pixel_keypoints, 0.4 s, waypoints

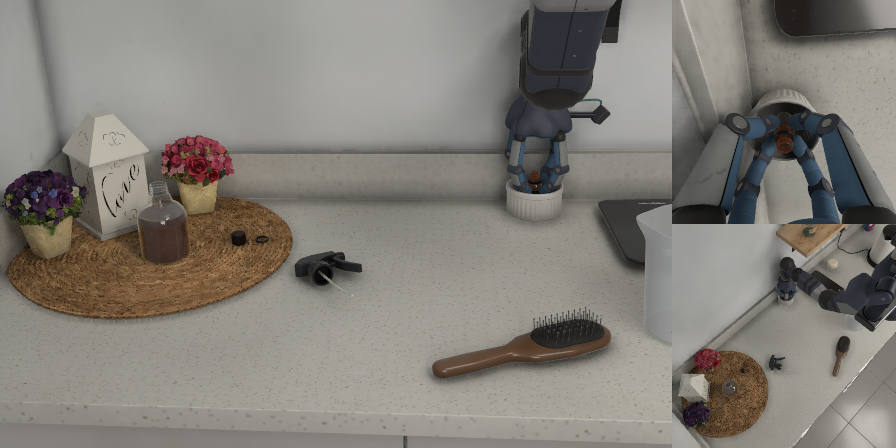R 319 -64 1479, 4 91 41, -78 28 -56, 22, tips 0 -18 147, 19 0 146, 0 20 147, -19 0 146. Base. Camera 609, -4 -91 -41

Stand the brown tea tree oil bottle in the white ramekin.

R700332500707433502686445498t500495500i505500500m500504500r496500500 B500500500
